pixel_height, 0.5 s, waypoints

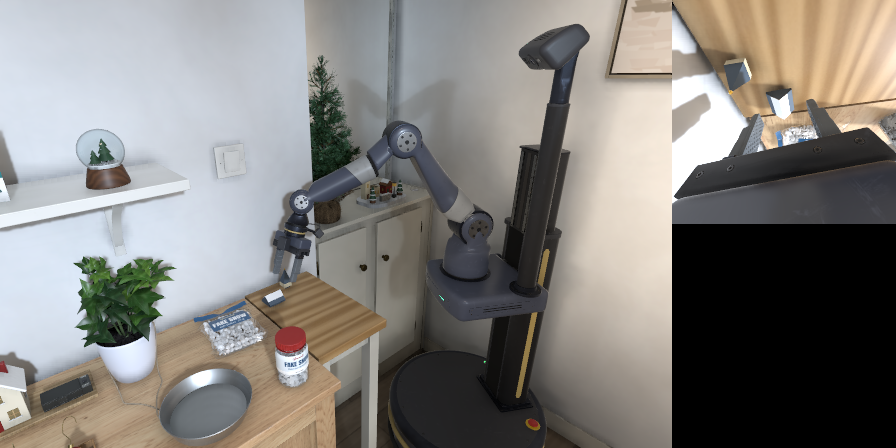R -165 563 1019, -26 93 -25, 75 4 -65, 63. Base. Camera 648, -1 37 93, 100 2 0

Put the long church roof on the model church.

R271283064495513498500 B500501500
